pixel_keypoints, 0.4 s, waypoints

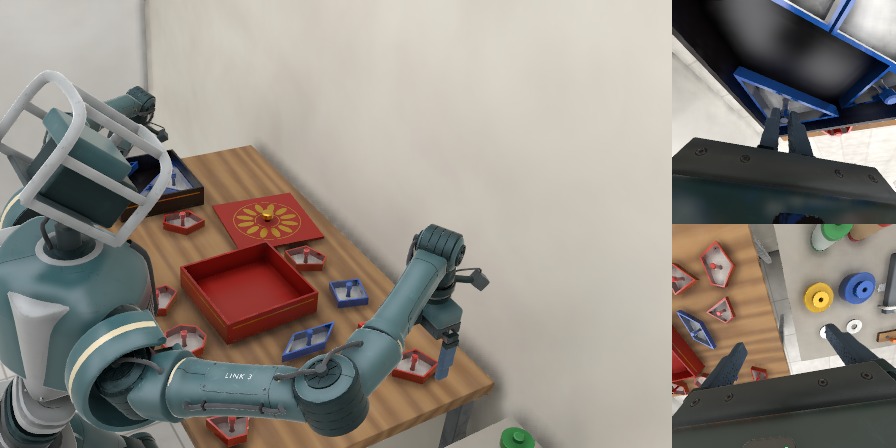R 140 209 1281, -9 83 55, 53 51 -68, 110. L -585 -156 2039, -44 73 52, -8 54 -84, 13. Base. Camera 1103, 9 -83 -55

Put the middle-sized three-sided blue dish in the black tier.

R593601500560649500606721500 L294364503280420506283414501 B500499500
